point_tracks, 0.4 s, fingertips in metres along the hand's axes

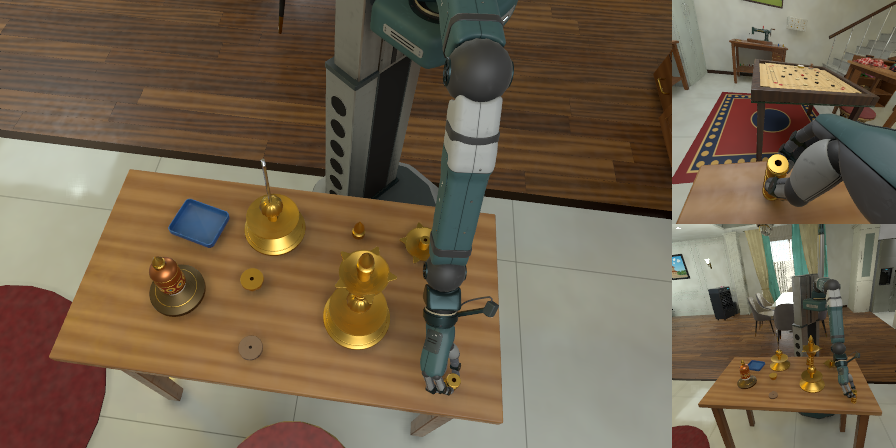R 228 313 952, 41 70 59, -60 69 -41, 17, tips 15 28 124, 21 61 125, 4 59 125. Base. Camera 1033, 2 -49 -87
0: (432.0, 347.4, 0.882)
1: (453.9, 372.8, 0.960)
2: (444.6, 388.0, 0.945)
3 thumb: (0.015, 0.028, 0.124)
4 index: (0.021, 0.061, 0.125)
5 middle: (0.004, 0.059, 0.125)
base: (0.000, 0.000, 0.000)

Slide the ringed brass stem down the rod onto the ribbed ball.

0: (433.7, 344.3, 0.868)
1: (453.8, 373.5, 0.943)
2: (448.1, 382.7, 0.934)
3 thumb: (0.016, 0.043, 0.120)
4 index: (0.020, 0.051, 0.122)
5 middle: (0.004, 0.053, 0.123)
